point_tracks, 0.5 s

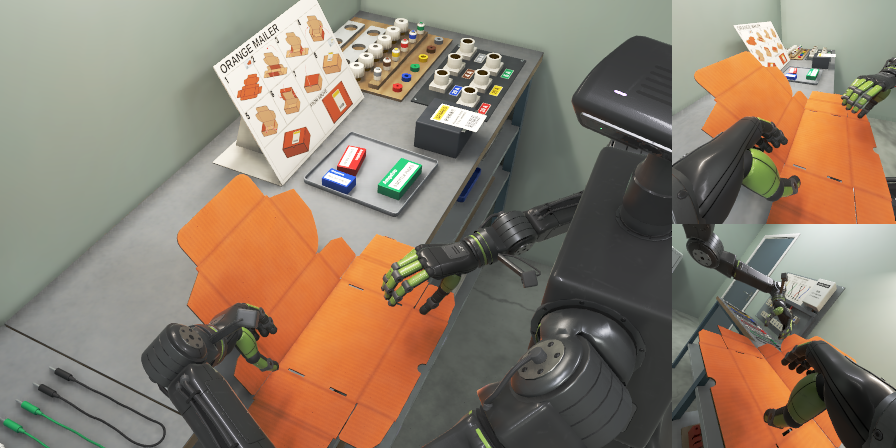R 130 138 1202, -59 73 34, -72 -29 -63, 71, tips 15 4 125, 21 90 126, 4 91 125, -12 91 122, -27 89 109. L -104 194 1073, 55 54 64, 16 69 -71, 53, tips 15 -16 124, 21 -83 125, 4 -86 125, -12 -84 121, -28 -86 110. Base. Camera 1797, 0 -74 -67
0: (453.3, 252.8, 1.161)
1: (425.5, 307.4, 1.230)
2: (391.5, 296.2, 1.173)
3: (0.015, 0.004, 0.125)
4: (0.021, 0.090, 0.126)
5: (0.004, 0.091, 0.125)
6: (-0.012, 0.091, 0.122)
7: (-0.027, 0.089, 0.109)
10: (218.2, 312.2, 0.996)
11: (270.7, 366.5, 1.047)
12: (266.6, 328.4, 1.099)
13: (0.015, -0.016, 0.124)
14: (0.021, -0.083, 0.125)
15: (0.004, -0.086, 0.125)
16: (-0.012, -0.084, 0.121)
17: (-0.028, -0.086, 0.110)
base: (0.000, 0.000, 0.000)

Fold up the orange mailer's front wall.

0: (453.2, 252.7, 1.161)
1: (425.5, 307.3, 1.231)
2: (391.4, 296.1, 1.173)
7: (-0.027, 0.092, 0.108)
10: (232.2, 299.1, 1.010)
11: (275.5, 362.5, 1.052)
12: (277.4, 324.0, 1.109)
13: (0.015, -0.011, 0.125)
14: (0.022, -0.082, 0.125)
15: (0.004, -0.082, 0.125)
16: (-0.012, -0.082, 0.121)
17: (-0.028, -0.085, 0.109)
